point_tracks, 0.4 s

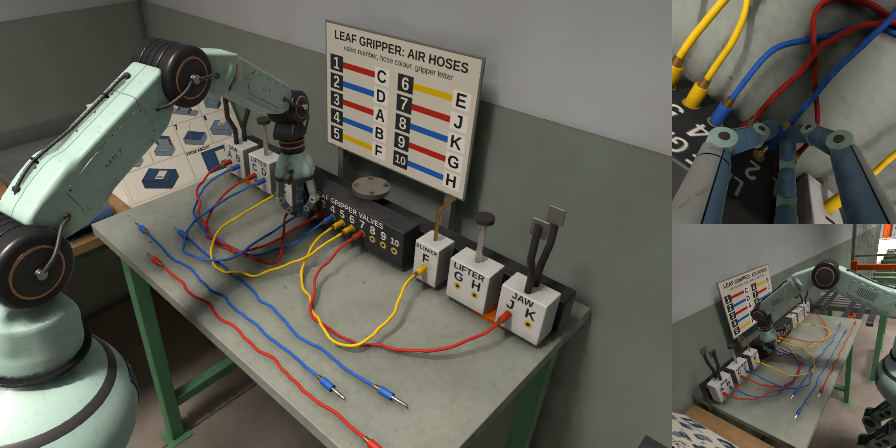R -86 -32 1325, 8 91 41, -81 -18 56, 7, tips 0 -15 146, 7 7 143, -5 8 143. Base. Camera 752, 0 -84 -54
0: (293.4, 162.0, 1.275)
1: (303.5, 210.4, 1.317)
2: (294.8, 208.5, 1.332)
3: (0.000, -0.015, 0.146)
4: (0.007, 0.007, 0.143)
5: (-0.005, 0.008, 0.143)
base: (0.000, 0.000, 0.000)

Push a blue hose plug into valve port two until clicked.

0: (286.8, 165.3, 1.264)
1: (305.1, 208.4, 1.324)
2: (299.0, 207.2, 1.336)
3: (0.000, 0.003, 0.135)
4: (-0.008, -0.005, 0.131)
5: (0.008, -0.007, 0.131)
